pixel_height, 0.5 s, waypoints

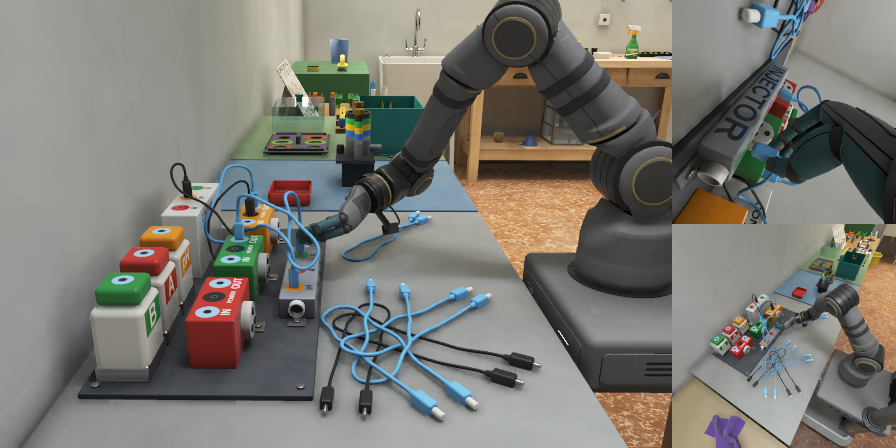R -47 342 921, -93 37 -3, -2 -11 -99, 7, tips 12 27 104, 17 47 105, 3 46 105. Base. Camera 415, 0 33 94, 100 0 0

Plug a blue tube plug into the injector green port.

R305248049500500499493t504526489i499481491m501491496
